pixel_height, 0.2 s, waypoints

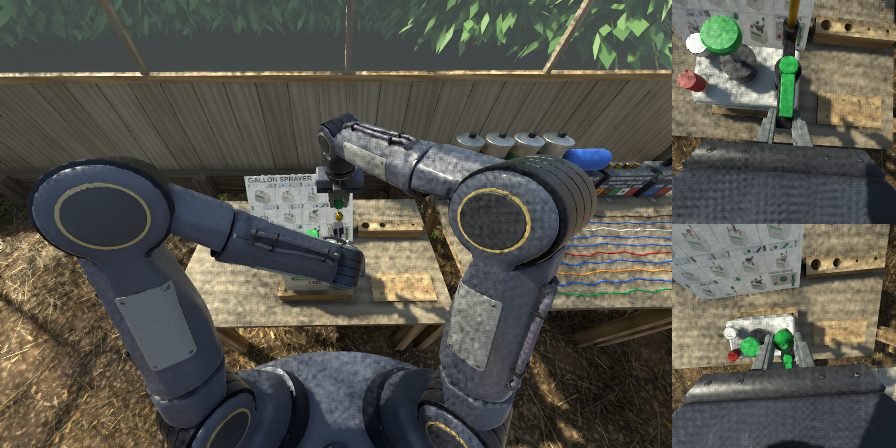R 8 434 458, 0 98 20, 100 0 2, 27. L 11 555 324, -1 87 50, 100 0 1, 21. Base. Head 0 49. Camera 797, 0 75 66, 100 0 0

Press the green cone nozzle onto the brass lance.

R338206358501500500473 L339266242500500500479 B500500500
